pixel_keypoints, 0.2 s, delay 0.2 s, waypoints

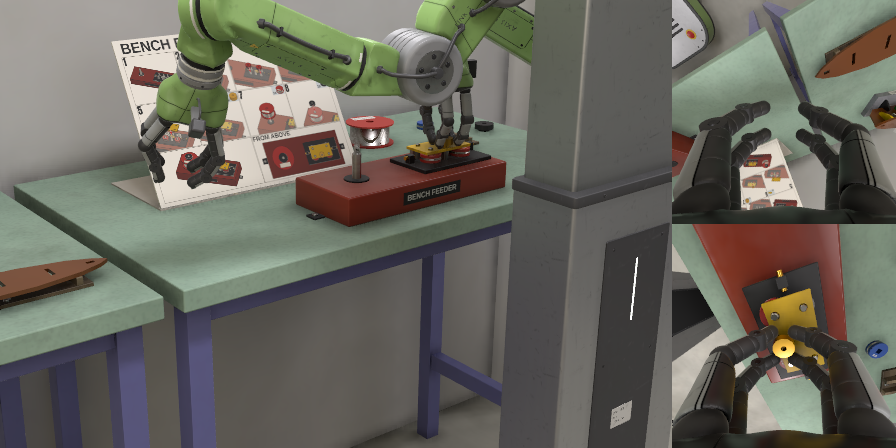R 192 -152 1859, 0 94 33, -37 -31 88, 10, tips 19 -13 146, 18 12 146, -18 12 147, -18 -13 146. L -220 -76 1461, -28 76 59, -95 -14 -27, 30, tips 18 23 146, 18 -23 146, -18 -23 147, -18 23 147. Base. Camera 569, 0 -94 -33

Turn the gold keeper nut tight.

R610269500615373500601367500t500497501i500504501m500504501r500497501 L358309500325412500358420499i500502500m500501499r500500500 B500500500
